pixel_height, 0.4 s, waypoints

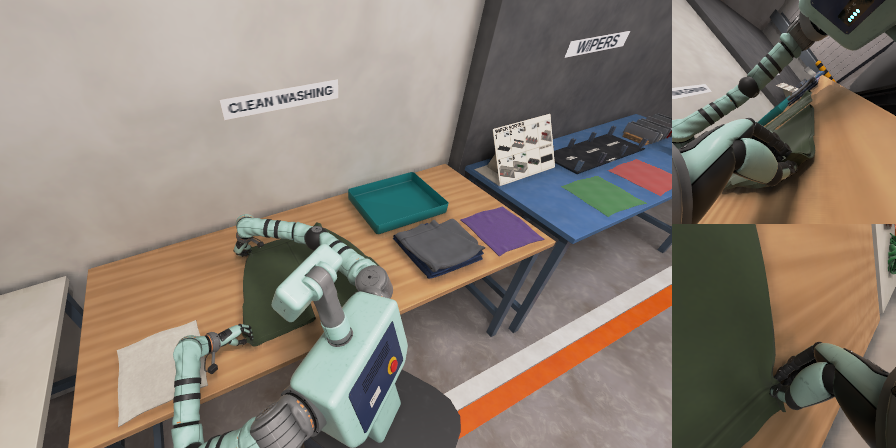R -400 1045 1034, 21 83 52, -84 43 -34, 0, tips 14 35 103, 19 47 105, 4 45 104. L -317 1046 615, 44 87 24, -58 47 -66, 0, tips 13 -35 103, 18 -47 105, 3 -48 104. Base. Camera 1064, -1 65 76, 100 2 0

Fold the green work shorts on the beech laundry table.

R250245045497500508500t503526486i497481491m500493496 L252328057500500499500t501489496i499508497m500502499 B500500501
